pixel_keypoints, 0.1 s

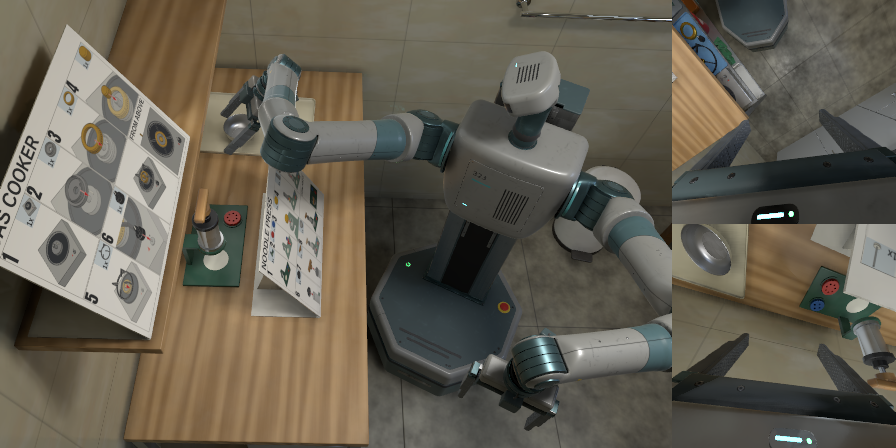R -302 -259 1634, -66 50 56, 17 83 -54, 128. L 318 363 1160, -4 54 84, 89 40 -22, 128. Base. Camera 1505, 4 -54 -84

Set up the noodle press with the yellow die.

R419310542392322538398378540 L675743500693796500623745500 B500500500
